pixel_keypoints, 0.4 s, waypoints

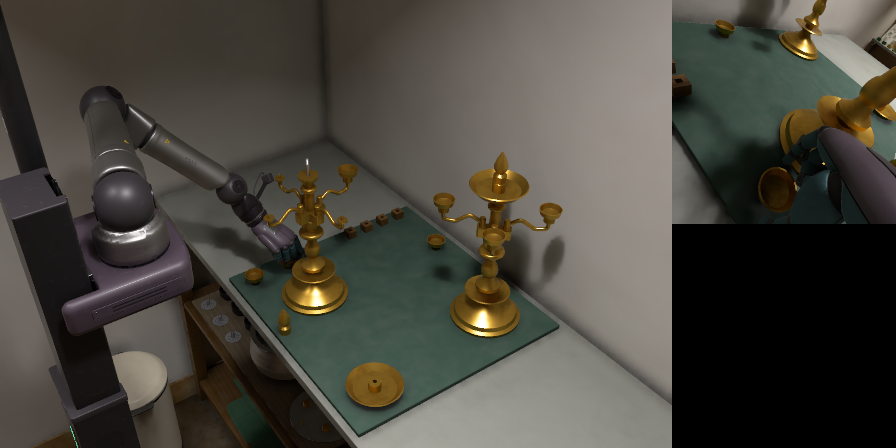R -122 86 1955, 13 71 70, 84 30 -45, 41, tips 15 8 124, 15 85 125, 6 44 74, -10 40 66, -21 38 59. Base. Camera 1258, -3 -81 -59

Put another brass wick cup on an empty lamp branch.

R443500501444545500460554502t500504500i500495500m500500500r500500500l500500500 B500500500
